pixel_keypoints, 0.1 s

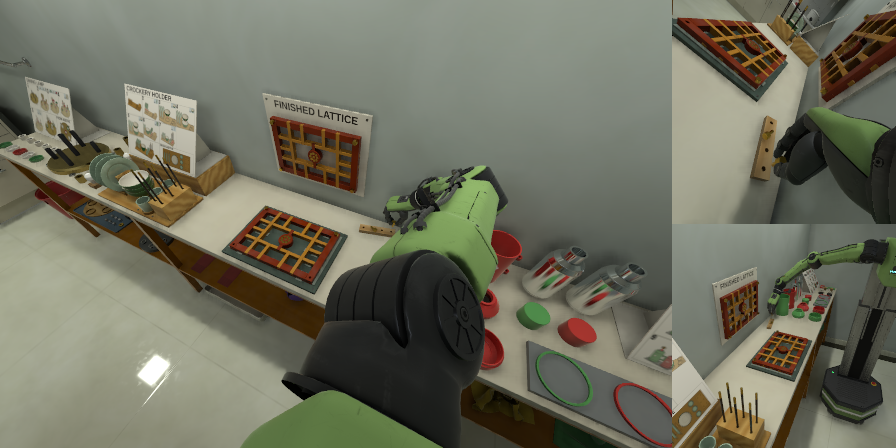R 215 -9 920, 7 57 82, -88 -35 32, 7, tips 15 34 124, 24 54 125, 6 57 125, -10 38 62. Base. Head -65 48. Camera 755, 0 -67 -74

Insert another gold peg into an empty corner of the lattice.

R559464500557497501553495498t501511497i499496498m500494498r500500500 B500500500 E501500
